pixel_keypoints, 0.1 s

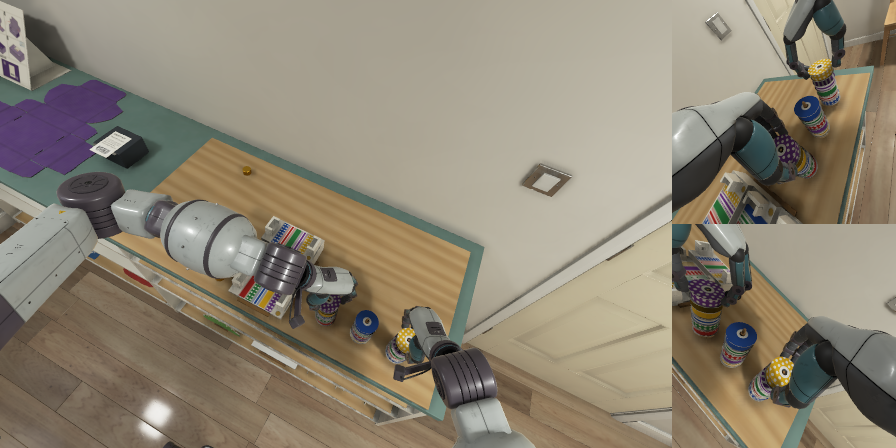R 181 284 787, -10 56 82, 10 -82 57, 52, tips 21 21 153, 30 95 155, 5 92 155. L -15 197 823, -11 56 82, -93 25 -29, 52, tips 21 -21 153, 29 -92 154, 6 -94 155. Base. Camera 944, 10 -56 -82

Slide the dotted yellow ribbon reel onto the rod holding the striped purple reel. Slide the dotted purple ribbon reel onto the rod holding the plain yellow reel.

R586652517571691521570657509t501507499i500493499m500499499 L497588516482621517503611511t500489499i499505499m501505499 B500500500
